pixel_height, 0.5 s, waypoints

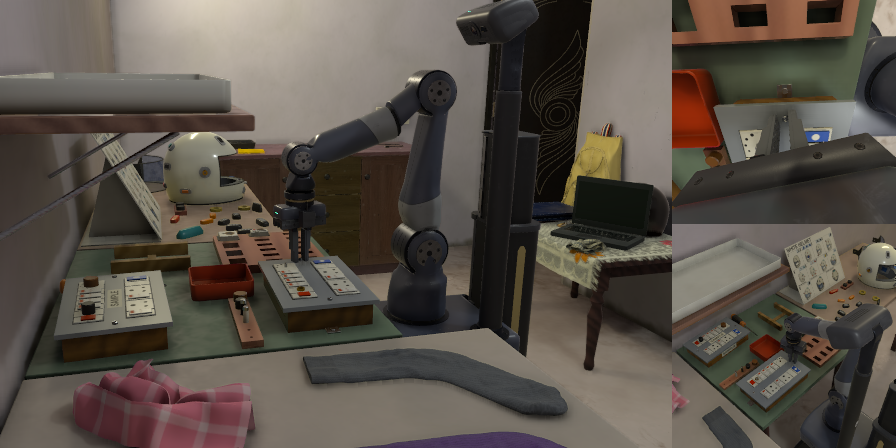R -77 417 1341, 0 100 0, 86 0 51, 15. Base. Camera 462, 0 25 97, 100 -1 0

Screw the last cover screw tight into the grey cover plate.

R299255045500379500500 B500500500
